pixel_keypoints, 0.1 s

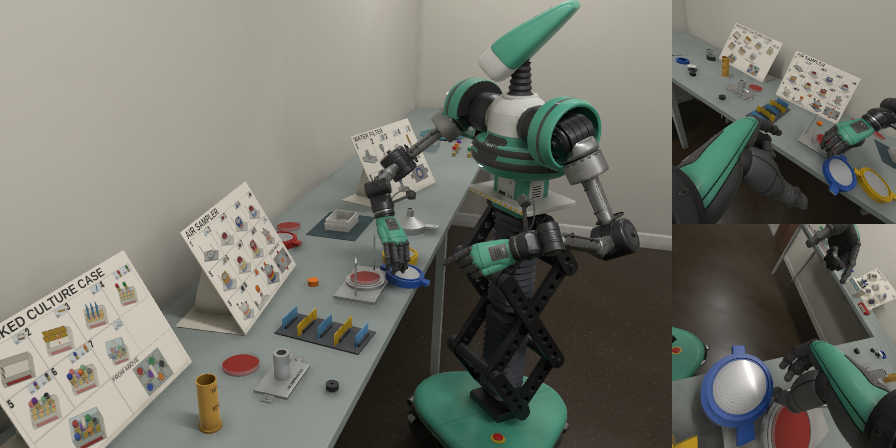R 169 114 1785, -4 92 40, 42 38 -83, 23, tips 15 32 124, 21 78 126, 4 63 125, -12 84 122, -27 75 109. L 318 86 1551, -34 26 91, 91 -15 38, 68, tips 15 9 124, 15 -103 124, 6 -44 74, -10 -40 66, -21 -39 60. Base. Camera 828, -1 -93 -36

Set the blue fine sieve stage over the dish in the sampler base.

R561500500555554498561562502t500496500i500495500m500495500r500495500l500495500 L654534500642546501611555499t499500500i500499500m500500500r500500500l500500500 B500500500
